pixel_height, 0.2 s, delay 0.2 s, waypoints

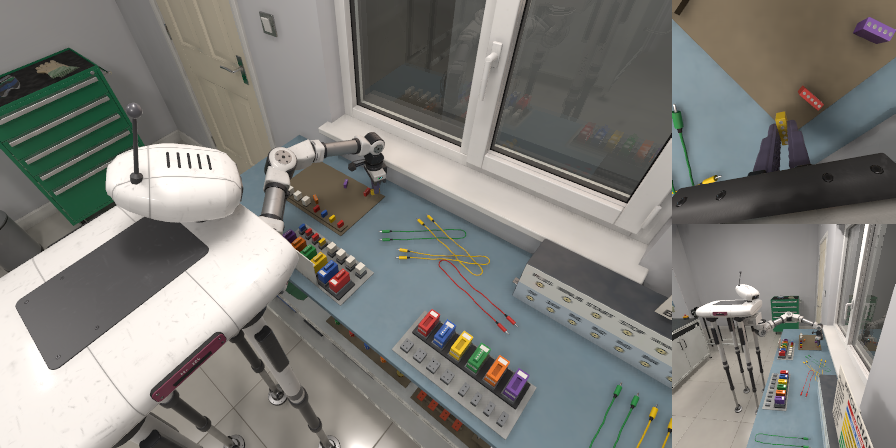R 47 1062 1112, 1 100 1, -31 0 95, 11. Base. Camera 1127, -8 75 66, 99 10 0

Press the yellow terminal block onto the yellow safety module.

R384193133500545501489 B500499500
